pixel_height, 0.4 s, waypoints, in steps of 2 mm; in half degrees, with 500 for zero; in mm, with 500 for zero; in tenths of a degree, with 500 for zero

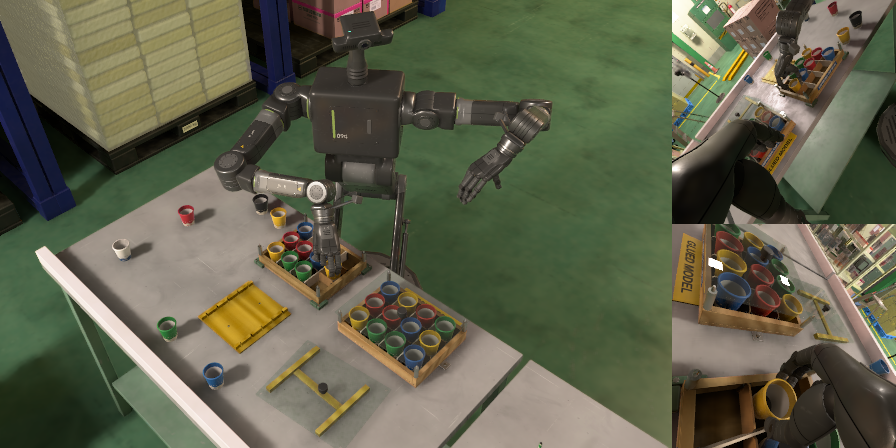R -60 1349 1335, -2 100 -1, 14 0 -99, 41, tips 15 17 124, 24 74 125, 7 73 125, -10 41 60, -22 40 55. L 359 1148 1414, 0 100 0, 94 0 33, 96, tips 15 12 123, 21 -106 124, 4 -106 125, -13 -107 122, -28 -104 102. Base. Camera 2265, -3 66 75, 100 4 0

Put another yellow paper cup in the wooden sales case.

R332265457500500499509t500495500i500506500m500506500r500499500l500500500 L479189559500500500500 B500500500
